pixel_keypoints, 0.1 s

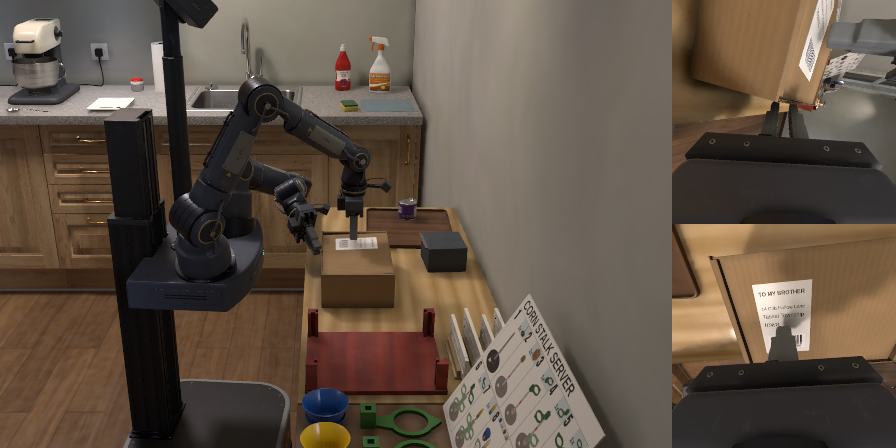R 48 30 2057, 0 92 38, 1 38 -92, 0. L -55 66 2075, 37 71 -60, 17 -69 -70, 13. Base. Camera 938, 0 -92 -39

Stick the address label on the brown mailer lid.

R531458490 L465489500480528500478540500 B500500500
